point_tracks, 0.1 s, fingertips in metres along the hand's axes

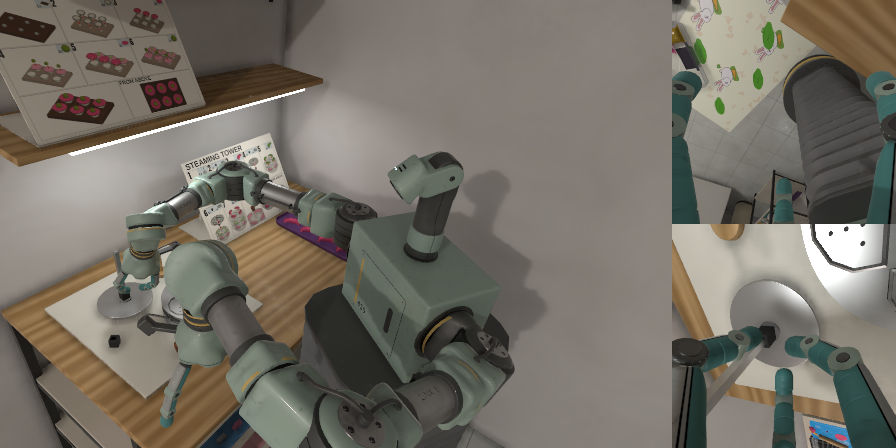R -520 158 1111, -39 63 67, 21 77 -60, 30, tips 0 -30 146, 9 5 147, -26 15 147. L -206 257 688, -12 83 55, -43 -54 72, 142, tips 0 82 147, 71 -41 147, -71 -41 147. Base. Camera 1721, 13 -83 -55
0: (141.2, 256.8, 1.030)
1: (138.4, 275.0, 1.126)
2: (137.1, 291.4, 1.096)
3 thumb: (0.000, -0.030, 0.146)
4 index: (0.009, 0.005, 0.147)
5 middle: (-0.026, 0.015, 0.147)
10: (205.4, 330.0, 0.622)
11: (198.8, 343.5, 0.746)
12: (220.6, 424.5, 0.630)
13 thumb: (0.000, 0.082, 0.147)
14 index: (0.071, -0.041, 0.147)
15 middle: (-0.071, -0.041, 0.147)
base: (0.000, 0.000, 0.000)

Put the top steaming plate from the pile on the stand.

0: (145.3, 255.4, 1.022)
1: (142.3, 274.4, 1.117)
2: (149.2, 289.6, 1.096)
4 index: (0.008, 0.005, 0.147)
10: (205.4, 330.0, 0.623)
11: (198.8, 343.4, 0.747)
12: (220.6, 424.4, 0.630)
